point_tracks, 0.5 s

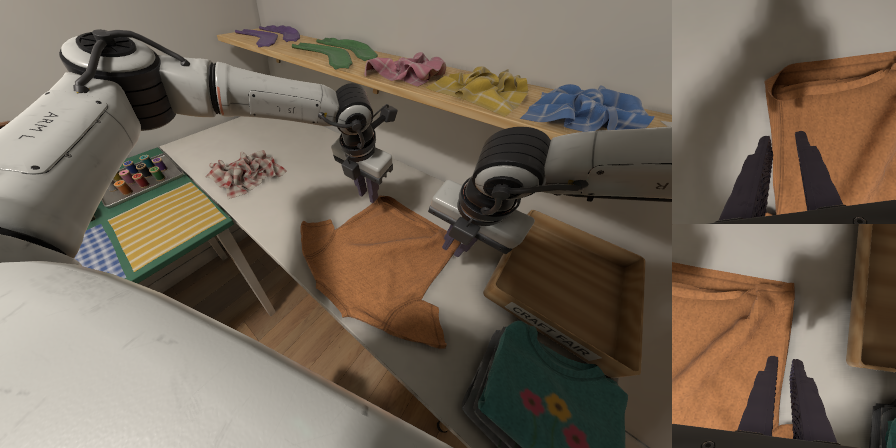R 249 48 473, 22 44 87, 73 52 -45, 14. L 86 -81 601, 23 43 87, 73 52 -45, 26. Base. Head 24 49. Camera 1281, 0 -65 -76
0: (470.4, 220.1, 0.368)
1: (445.3, 241.2, 0.481)
2: (460.9, 250.4, 0.465)
10: (361.5, 163.6, 0.496)
11: (374.2, 197.0, 0.591)
12: (360.5, 189.1, 0.611)
base: (0.000, 0.000, 0.000)
head: (0.418, 0.860)

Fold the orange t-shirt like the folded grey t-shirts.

0: (482.8, 234.4, 0.346)
1: (451.5, 255.6, 0.457)
2: (469.2, 266.7, 0.440)
10: (381.6, 178.3, 0.519)
11: (395.4, 209.8, 0.608)
12: (374.0, 197.3, 0.641)
